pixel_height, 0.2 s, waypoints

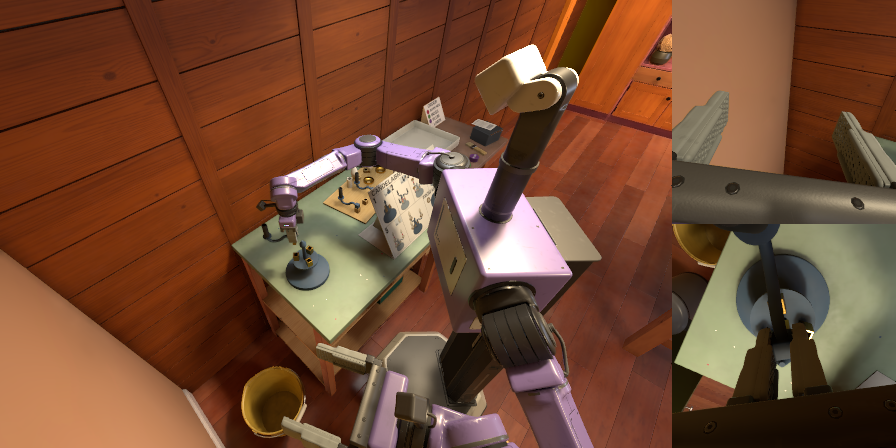R -178 801 711, 0 100 0, 2 0 100, 17. L -53 456 132, -93 7 35, 36 13 93, 94. Base. Camera 1001, -3 72 69, 100 4 0

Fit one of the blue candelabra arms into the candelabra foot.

R291243173500495500483 L310385546500500500500 B500500500
